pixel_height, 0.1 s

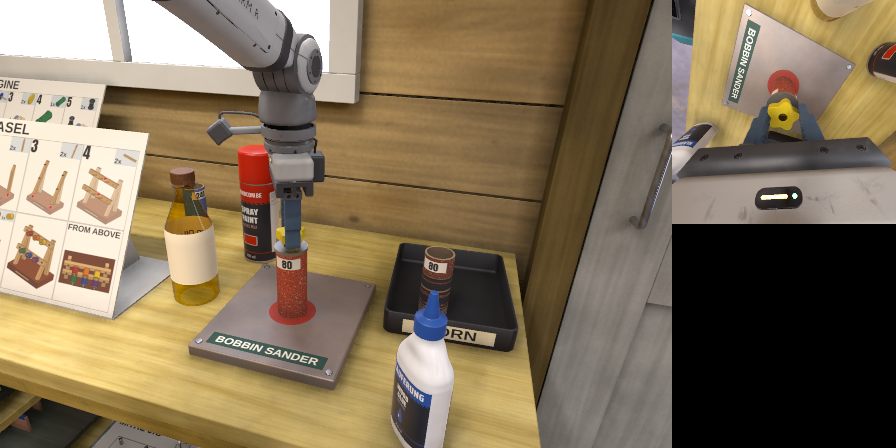R -58 267 562, 0 100 0, -21 0 98, 37. Camera 418, 1 41 91, 100 -2 0

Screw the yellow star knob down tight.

R290231150499554499463
